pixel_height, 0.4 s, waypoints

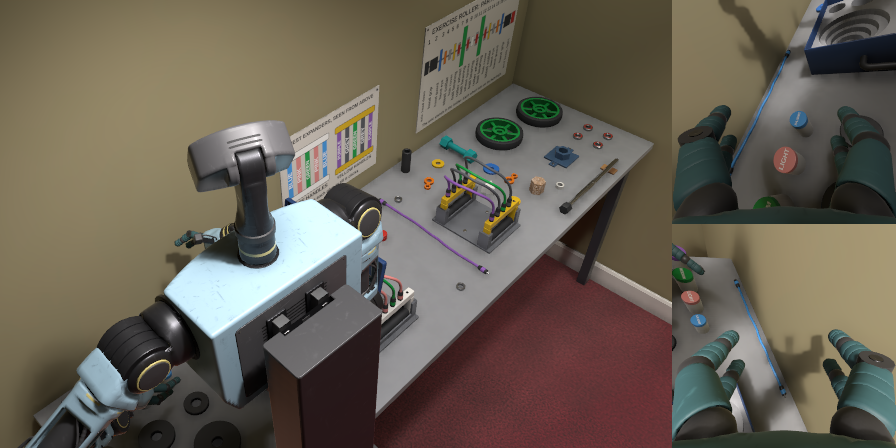R -364 1187 1131, -78 63 2, -30 -40 87, 93, tips 19 -55 131, 19 54 131, -19 54 131, -19 -54 131. L -444 1323 906, 11 50 86, 84 41 -34, 111, tips 19 64 131, 19 -64 131, -19 -63 131, -19 63 131. Base. Camera 1447, 0 68 73, 100 0 0

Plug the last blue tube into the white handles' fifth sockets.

R204278160510482451501t500500500i500500500m500500500r500500500 L121373096441510511499t500500500 B500500500
